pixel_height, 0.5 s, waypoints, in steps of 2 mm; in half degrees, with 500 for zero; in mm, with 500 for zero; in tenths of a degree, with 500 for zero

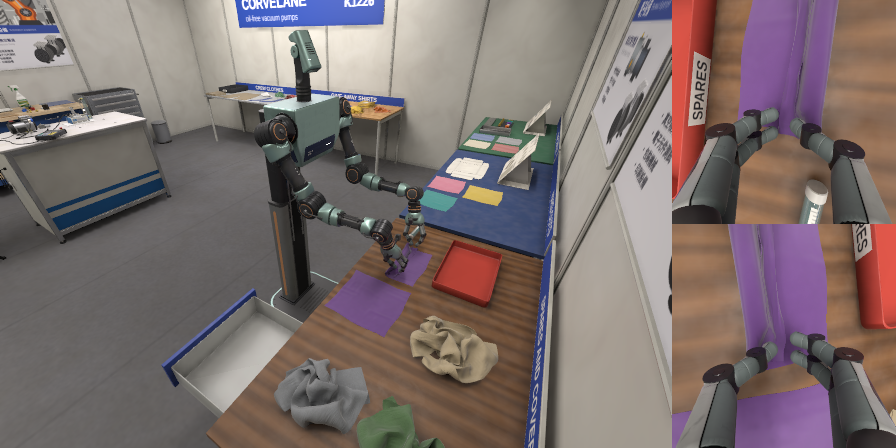R 254 865 984, 38 91 15, 77 -22 -60, 13, tips 0 -16 146, 12 15 147, -12 15 146. L 363 864 1155, 3 91 -41, -86 23 46, 12, tips 0 15 145, 12 -14 147, -12 -14 146. Base. Camera 1716, -1 55 84, 100 2 0

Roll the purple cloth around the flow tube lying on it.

R397264429500500500499t500500500i500500500m500500500 L413240429500500500501t500501500i500500500m500499501 B500500500
